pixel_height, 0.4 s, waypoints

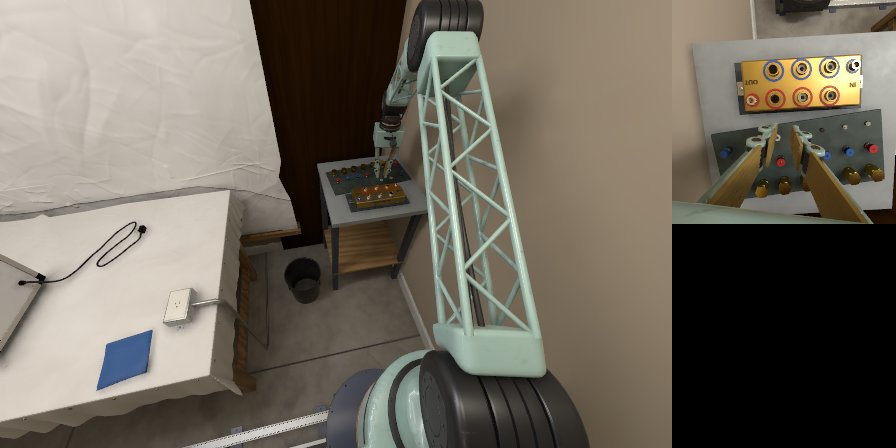R 229 767 980, 0 100 -2, -100 0 -1, 27. Camera 859, 0 77 64, 100 0 0

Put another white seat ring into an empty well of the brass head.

R381173057502499500500
